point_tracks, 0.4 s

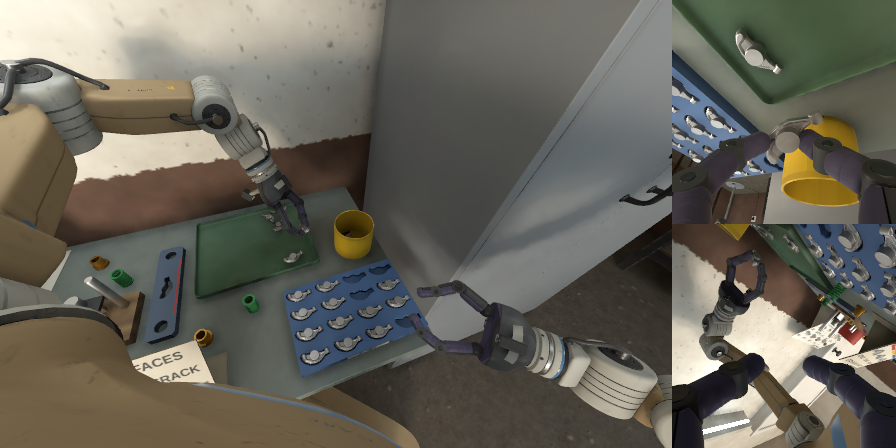R 141 137 398, -90 -26 36, -31 95 -7, 27, tips 0 -22 146, 0 22 146. L -81 7 583, 45 74 50, 17 -62 77, 18, tips 0 17 146, 0 -17 146. Base. Head 25 47. Camera 1347, 0 -68 -73
0: (504.2, 337.4, 0.355)
1: (424.8, 292.0, 0.399)
2: (416.6, 320.0, 0.396)
3: (0.000, -0.022, 0.146)
4: (0.000, 0.022, 0.146)
10: (272.7, 185.3, 0.523)
11: (303.4, 221.2, 0.597)
12: (299.1, 231.1, 0.568)
13: (0.000, 0.017, 0.146)
14: (0.000, -0.017, 0.146)
base: (0.000, 0.000, 0.000)
head: (0.431, 0.820)

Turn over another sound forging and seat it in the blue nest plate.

0: (484.3, 335.0, 0.358)
1: (407.7, 290.5, 0.393)
2: (399.5, 317.1, 0.400)
3: (0.000, -0.023, 0.146)
10: (271.1, 211.7, 0.485)
11: (319.6, 244.4, 0.512)
12: (315.6, 251.5, 0.494)
13: (0.000, 0.007, 0.142)
14: (0.000, -0.002, 0.140)
head: (0.428, 0.819)
